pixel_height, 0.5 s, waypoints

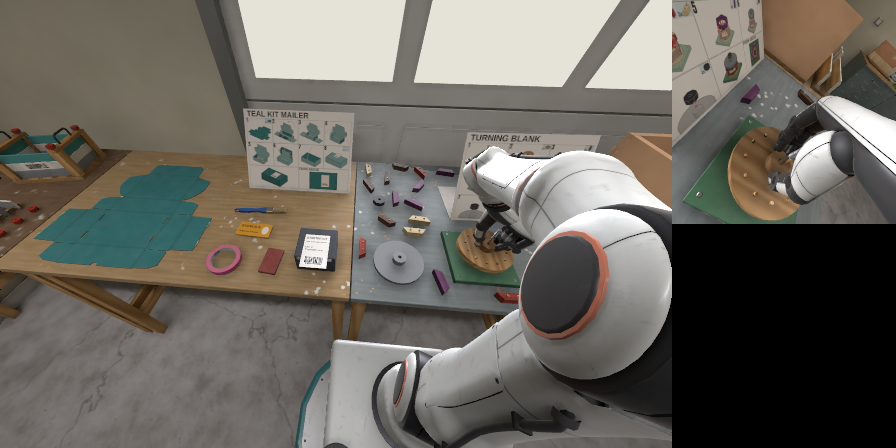R 453 546 400, -1 100 1, 100 1 -8, 30, tips 21 40 176, 33 91 178, 8 92 178, -15 61 80, -31 60 73. Base. Camera 634, 0 76 65, 100 0 0

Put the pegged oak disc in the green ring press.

R485246067500500500485t502520495i499491497m500491497r500500499l501500500 B500500500
